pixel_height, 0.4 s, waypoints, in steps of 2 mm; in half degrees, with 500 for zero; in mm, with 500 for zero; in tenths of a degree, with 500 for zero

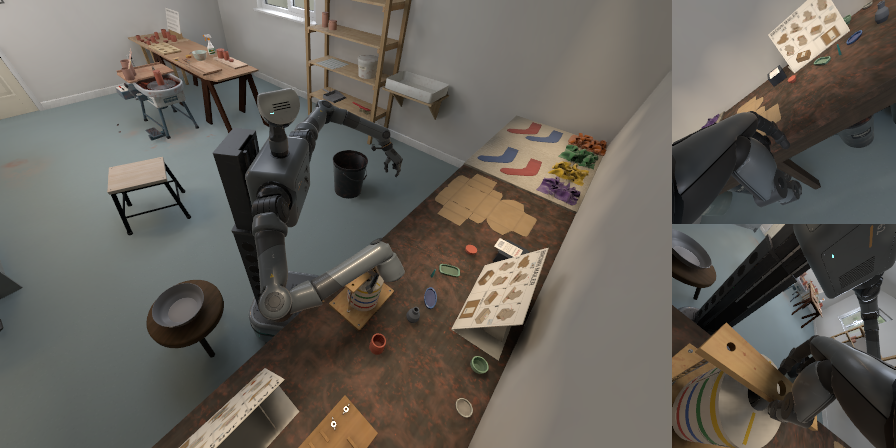R 159 892 622, 21 94 26, -62 -7 78, 22, tips 17 19 123, 26 70 125, 6 45 63, -14 43 56. L 362 951 1343, 3 100 -4, -82 5 57, 31, tips 16 -14 123, 26 -78 125, 6 -44 75, -13 -40 66. Base. Camera 1859, 3 72 69, 100 -4 0

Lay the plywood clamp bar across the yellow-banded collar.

R367271475500500500485t503522495i498477493m500500500r500499501 L391171454500500500499t500500500i500500500m500500500r500500500 B500500500
